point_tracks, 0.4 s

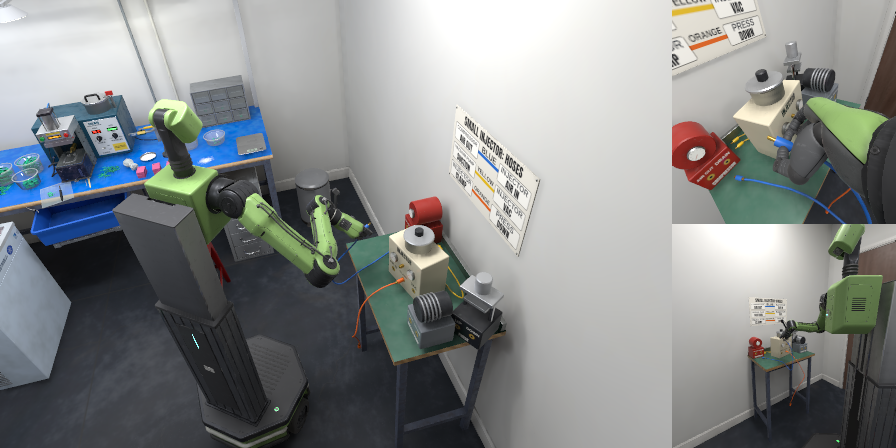R 116 23 1662, 56 20 80, 62 53 -57, 2, tips 19 34 106, 19 57 107, 7 45 62, -10 44 56. Base. Camera 2131, -7 -76 -65
0: (348.6, 222.5, 1.565)
1: (363.5, 227.3, 1.668)
2: (367.3, 230.4, 1.655)
3: (0.019, 0.034, 0.106)
4: (0.019, 0.057, 0.107)
5: (0.007, 0.045, 0.062)
6: (-0.010, 0.044, 0.056)
base: (0.000, 0.000, 0.000)

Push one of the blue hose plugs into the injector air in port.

0: (351.5, 240.9, 1.585)
1: (365.4, 251.2, 1.681)
2: (368.3, 254.3, 1.668)
3: (0.020, 0.043, 0.102)
4: (0.021, 0.047, 0.101)
6: (-0.010, 0.044, 0.055)
